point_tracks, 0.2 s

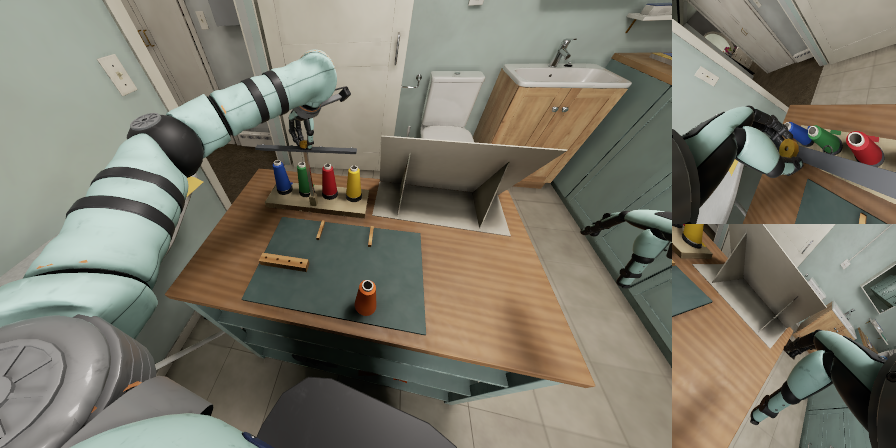R 440 49 365, 5 66 75, 21 -74 64, 81, tips 13 -10 103, 18 89 104, 3 90 105. L -86 -221 615, 6 67 74, 69 51 -51, 26, tips 13 -20 105, 20 -59 105, 6 -59 105. Base. Camera 559, -5 -67 -74
0: (687.9, 197.6, 0.275)
1: (624.3, 280.7, 0.333)
2: (589.2, 229.5, 0.397)
3: (0.013, -0.010, 0.103)
4: (0.018, 0.089, 0.104)
5: (0.003, 0.090, 0.105)
10: (295.2, 94.6, 0.525)
11: (308.9, 145.1, 0.603)
12: (298.5, 139.7, 0.626)
13: (0.013, -0.020, 0.105)
14: (0.020, -0.059, 0.105)
15: (0.006, -0.059, 0.105)
base: (0.000, 0.000, 0.000)

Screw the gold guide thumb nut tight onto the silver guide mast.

0: (688.0, 197.7, 0.275)
1: (624.4, 280.7, 0.332)
2: (589.2, 229.5, 0.397)
10: (295.6, 94.4, 0.524)
11: (308.6, 144.5, 0.604)
12: (298.6, 140.3, 0.623)
13: (0.013, -0.024, 0.105)
14: (0.020, -0.056, 0.105)
15: (0.006, -0.056, 0.105)
